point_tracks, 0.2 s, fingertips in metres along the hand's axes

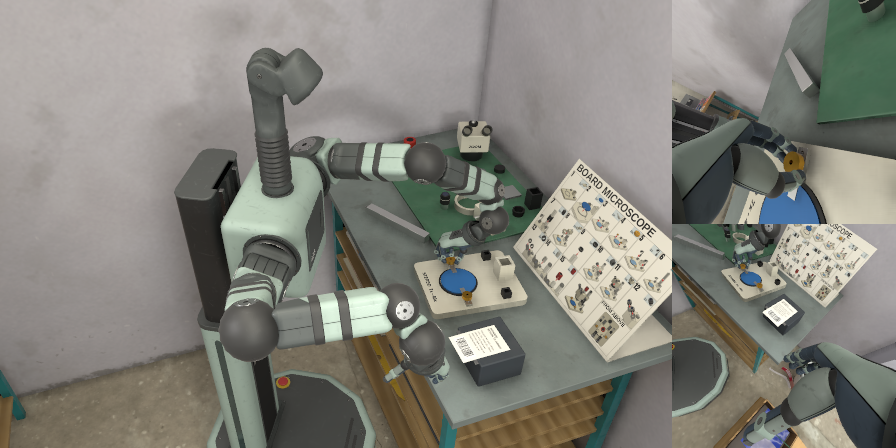R 135 272 1159, -42 59 69, 84 -3 54, 81, tips 13 -10 103, 18 89 104, 3 90 105, -11 90 102. L 305 93 1693, 3 76 64, 91 25 -33, 19, tips 13 -22 104, 21 -54 106, 5 -53 106, -9 -36 46. Base. Camera 1209, -4 -77 -64
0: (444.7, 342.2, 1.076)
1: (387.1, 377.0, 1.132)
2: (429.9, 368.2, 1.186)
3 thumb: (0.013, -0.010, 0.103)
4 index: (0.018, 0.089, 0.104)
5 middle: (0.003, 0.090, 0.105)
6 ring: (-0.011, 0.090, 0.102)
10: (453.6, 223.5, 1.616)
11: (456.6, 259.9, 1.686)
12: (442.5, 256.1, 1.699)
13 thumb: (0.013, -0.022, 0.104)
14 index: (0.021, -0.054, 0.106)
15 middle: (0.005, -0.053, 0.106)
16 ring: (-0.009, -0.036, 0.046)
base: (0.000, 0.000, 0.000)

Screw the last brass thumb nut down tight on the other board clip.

0: (444.9, 342.1, 1.077)
1: (387.3, 377.0, 1.132)
2: (430.1, 368.2, 1.186)
5 middle: (0.003, 0.089, 0.105)
10: (453.5, 223.6, 1.616)
11: (457.3, 259.3, 1.688)
12: (442.4, 256.9, 1.697)
15 middle: (0.005, -0.054, 0.106)
